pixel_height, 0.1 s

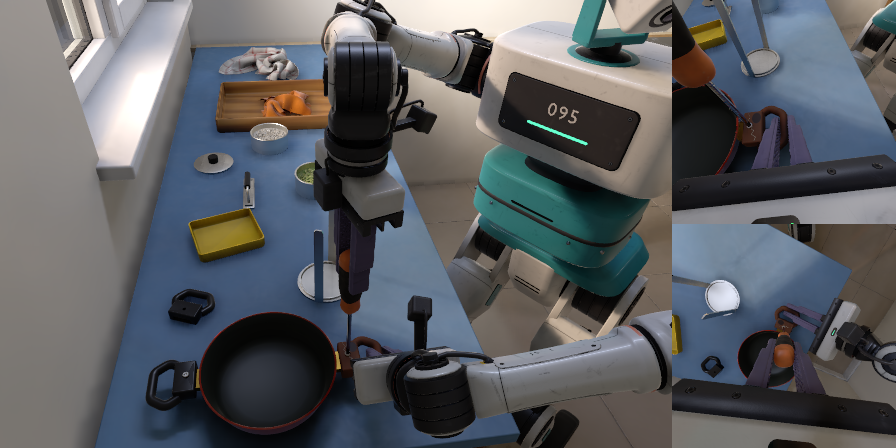R 29 430 435, 1 100 0, 41 0 -91, 28. L 78 616 444, -13 71 69, 98 0 18, 13. Base. Camera 660, 1 63 78, 100 -2 0

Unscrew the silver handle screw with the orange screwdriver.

R352271232499464500490 L378355044500500500487 B500500500
